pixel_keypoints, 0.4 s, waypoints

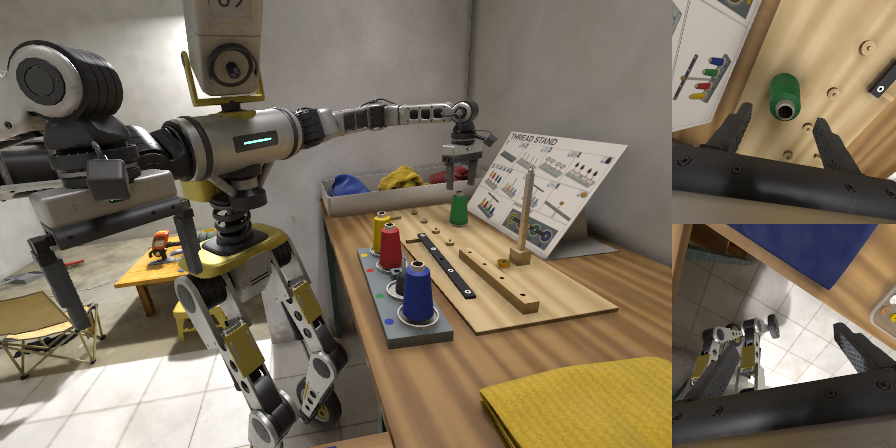R -216 70 353, 9 93 35, -61 33 -72, 110. L 383 -124 966, 8 93 35, -92 21 -34, 72. Base. Camera 1208, -9 -93 -35

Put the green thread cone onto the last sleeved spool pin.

L623420529610480529632472527 B500500500
